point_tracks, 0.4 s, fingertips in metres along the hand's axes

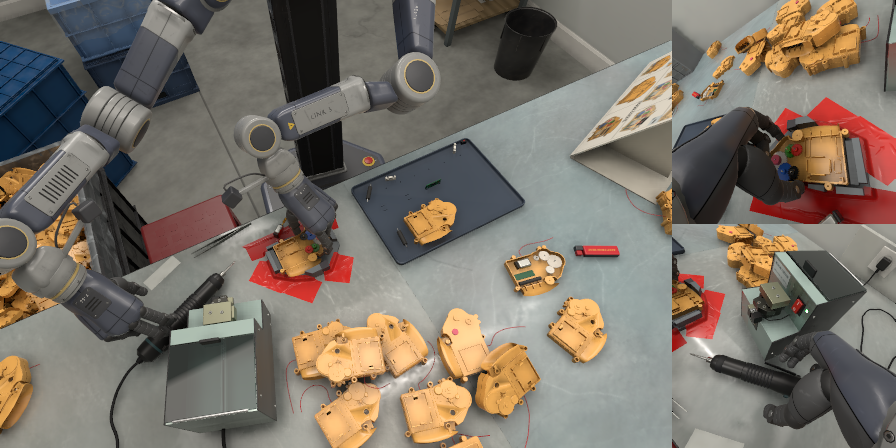R -310 140 696, 17 24 96, 73 62 -28, 60, tips 15 10 124, 23 84 125, 6 85 125, -10 40 66, -21 39 60. L -47 33 807, 0 54 84, -80 -50 32, 39, tips 15 -10 124, 15 -83 125, 6 -45 63, -10 -43 56, -22 -42 51. Base. Camera 738, -4 -51 -86
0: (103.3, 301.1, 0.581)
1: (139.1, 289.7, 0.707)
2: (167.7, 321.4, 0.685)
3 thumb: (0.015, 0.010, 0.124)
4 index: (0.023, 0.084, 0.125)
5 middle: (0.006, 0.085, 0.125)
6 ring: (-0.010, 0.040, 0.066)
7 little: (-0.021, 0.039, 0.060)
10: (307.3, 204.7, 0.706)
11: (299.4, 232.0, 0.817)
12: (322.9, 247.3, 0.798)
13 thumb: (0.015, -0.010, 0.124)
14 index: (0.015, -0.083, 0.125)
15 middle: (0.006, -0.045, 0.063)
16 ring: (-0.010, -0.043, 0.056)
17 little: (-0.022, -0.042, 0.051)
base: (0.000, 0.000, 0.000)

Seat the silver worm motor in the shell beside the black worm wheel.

0: (103.4, 301.2, 0.581)
1: (139.1, 289.6, 0.708)
2: (167.8, 321.5, 0.685)
4 index: (0.024, 0.085, 0.125)
7 little: (-0.021, 0.040, 0.059)
10: (307.4, 205.8, 0.709)
11: (302.3, 234.6, 0.818)
12: (320.0, 246.2, 0.804)
13 thumb: (0.015, -0.015, 0.124)
14 index: (0.016, -0.078, 0.125)
